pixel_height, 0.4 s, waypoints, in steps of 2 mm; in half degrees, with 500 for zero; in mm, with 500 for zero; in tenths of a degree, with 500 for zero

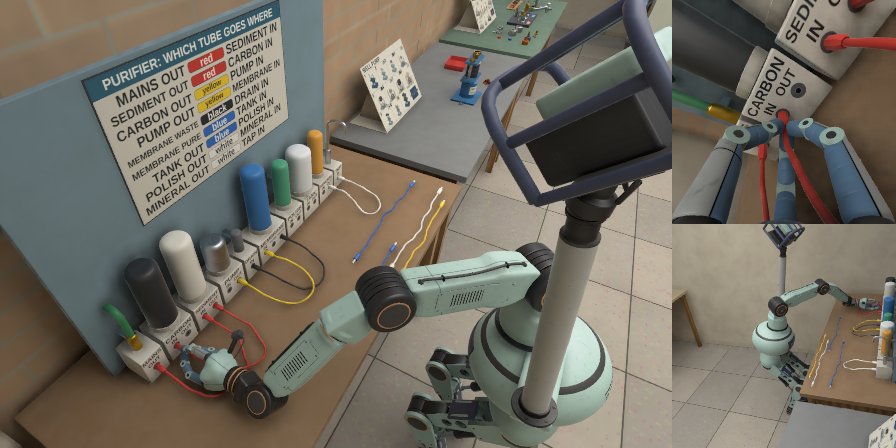R -363 925 533, -86 12 50, 10 99 -6, 3, tips 0 -9 147, 7 8 145, -6 7 145. Base. Camera 1766, 0 68 73, 100 0 0

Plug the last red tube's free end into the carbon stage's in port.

R184350420500500500508t500525482i498482497m507481492 B500500500
